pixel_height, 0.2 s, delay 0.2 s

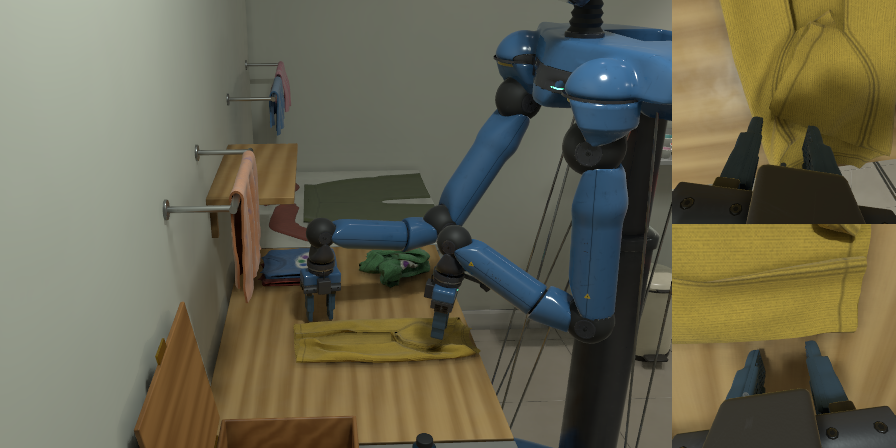R -49 878 1532, -3 100 -2, -97 -4 -25, 42. L 234 834 1388, -10 99 3, 30 0 95, 42. Base. Camera 901, 0 38 92, 100 1 0

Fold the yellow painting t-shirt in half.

R318310031497504503500 L414331067500526501500 B500500500
